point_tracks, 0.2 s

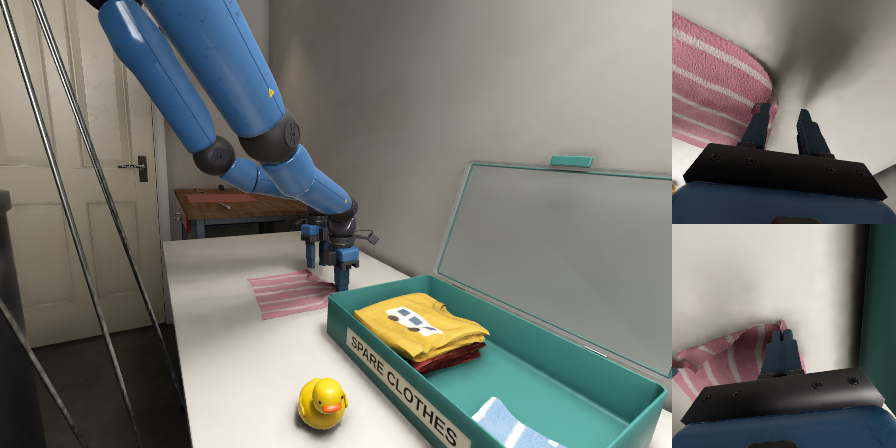R 15 173 842, 0 97 24, 48 21 -85, 3. L -60 123 994, -2 99 11, 72 -6 69, 40. Base. Camera 1169, 6 -97 -22
0: (340.7, 245.1, 0.813)
1: (338.7, 286.3, 0.851)
2: (342.8, 289.6, 0.832)
10: (316.4, 224.1, 0.982)
11: (323.1, 260.5, 1.015)
12: (308.8, 263.3, 0.974)
base: (0.000, 0.000, 0.000)

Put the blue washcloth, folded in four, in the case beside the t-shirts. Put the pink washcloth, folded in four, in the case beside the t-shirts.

0: (340.7, 245.1, 0.813)
1: (338.5, 286.3, 0.852)
2: (342.9, 289.7, 0.832)
10: (318.7, 222.6, 0.992)
11: (324.8, 258.7, 1.026)
12: (310.1, 261.1, 0.986)
